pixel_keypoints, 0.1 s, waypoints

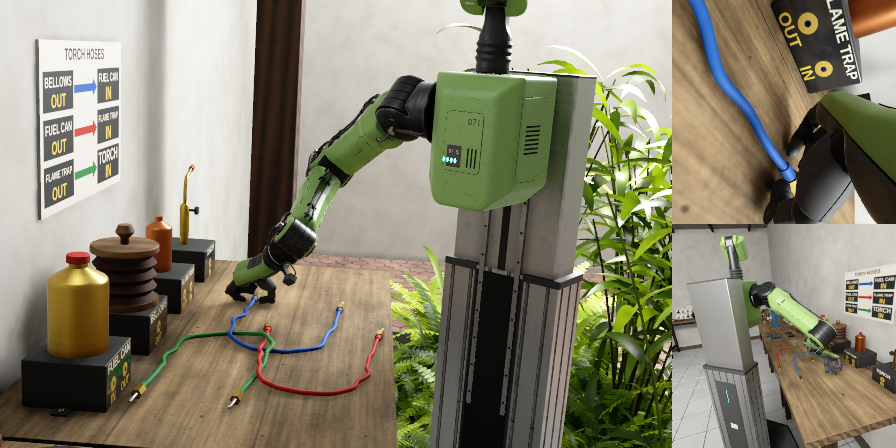R -182 173 1836, 3 72 70, -99 -6 10, 14, tips 17 27 107, 17 69 107, 6 43 74, -10 40 66. Base. Camera 558, 6 -98 -21

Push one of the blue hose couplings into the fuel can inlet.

R412561500424617500412616500t500504500i500493500m500500499r500500500 B500500500
